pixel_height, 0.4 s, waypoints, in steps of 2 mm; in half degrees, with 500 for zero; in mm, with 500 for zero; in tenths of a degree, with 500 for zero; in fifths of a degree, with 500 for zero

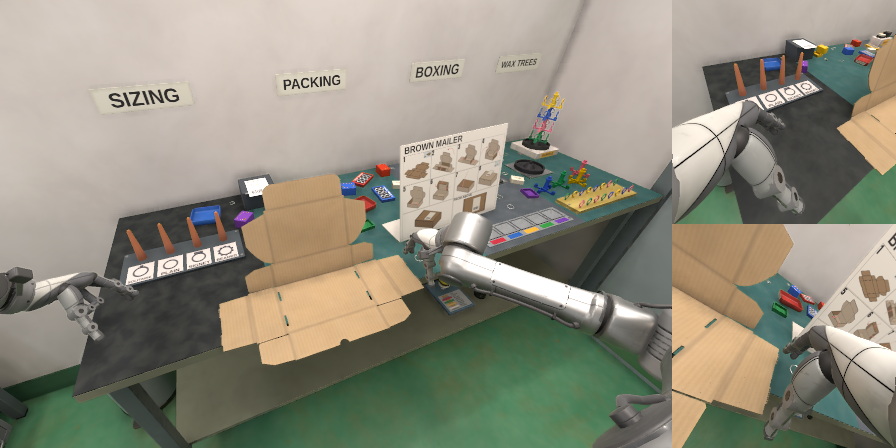R 222 580 582, -1 100 5, -23 -5 97, 104, tips 9 -10 133, 26 113 135, 7 113 135, -11 43 72. L -465 537 400, 59 80 -9, 13 -20 -97, 104, tips 9 10 133, 26 -112 135, 7 -113 135, -11 -44 72. Base. Head -23 37. Camera 1446, 0 60 80, 100 0 0

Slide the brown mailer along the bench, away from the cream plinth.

R412267416501499501500t500499500i500500500m500500500r500500500 L115311454500500499500t500500500i499500500m500500500r500500500 B500500500
